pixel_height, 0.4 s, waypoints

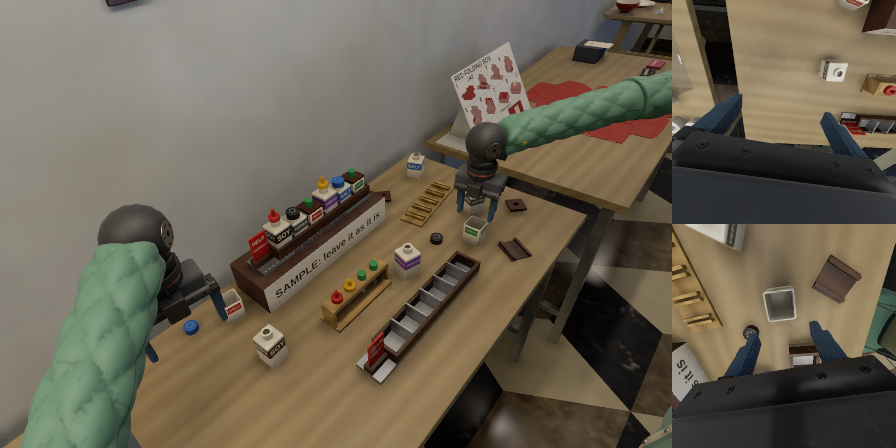R 301 690 837, 2 100 3, 82 0 -58, 69. L -291 541 400, 0 100 0, 79 0 61, 110. Camera 807, -6 64 77, 100 9 0

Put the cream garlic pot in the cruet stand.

R477213090497510503500 L187331266500500500500
